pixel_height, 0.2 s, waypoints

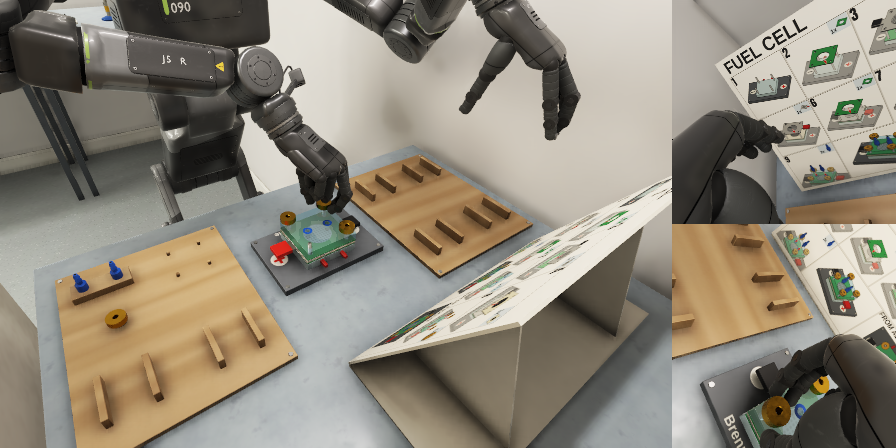R -13 385 524, -1 100 0, 93 1 -38, 27, tips 15 26 124, 24 67 125, 6 68 125, -10 41 60, -22 40 54. L 242 210 490, -1 100 0, -80 0 59, 96, tips 15 12 123, 21 -106 124, 4 -106 125, -13 -107 122, -28 -105 102. Base. Camera 446, 2 64 77, 100 -3 0

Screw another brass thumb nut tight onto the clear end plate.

R322199062500458498499t500500500i500500500m500499500r500500502l501500501 L507116235t500500500i500500500m500500500r500501500l500500500 B500500500
